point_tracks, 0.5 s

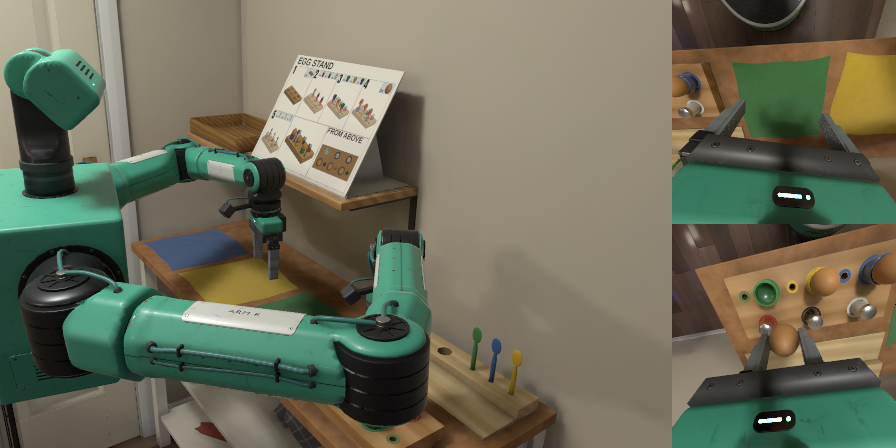R 102 239 1061, -3 93 36, -58 -30 75, 42. L -161 89 1335, -4 93 35, -39 -34 86, 110. Base. Camera 741, 3 -93 -35
0: (395.1, 295.7, 1.019)
1: (402.3, 362.8, 1.038)
2: (380.0, 346.6, 1.085)
10: (264.0, 212.7, 1.293)
11: (256.6, 251.3, 1.391)
12: (273.0, 273.9, 1.280)
base: (0.000, 0.000, 0.000)

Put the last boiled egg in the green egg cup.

0: (380.8, 316.2, 0.977)
1: (387.6, 385.4, 0.997)
2: (366.1, 368.3, 1.041)
